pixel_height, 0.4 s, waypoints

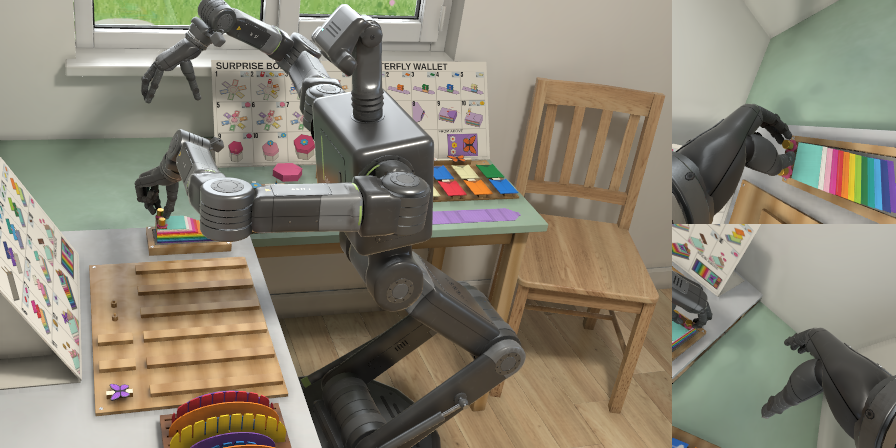R -309 806 1928, 0 100 0, -94 0 -33, 96, tips 15 -12 123, 21 106 124, 4 106 125, -13 107 122, -28 104 102. L -297 989 1700, 1 100 0, 79 -1 -62, 19, tips 15 -30 124, 24 -64 125, 6 -64 125, -10 -40 63, -22 -39 57. Base. Camera 1060, 5 50 86, 99 -10 0

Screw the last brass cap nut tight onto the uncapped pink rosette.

R172095255500500500500 L160208073500403500492t500495500i500505500m500504500r500500503l500500502 B500500500
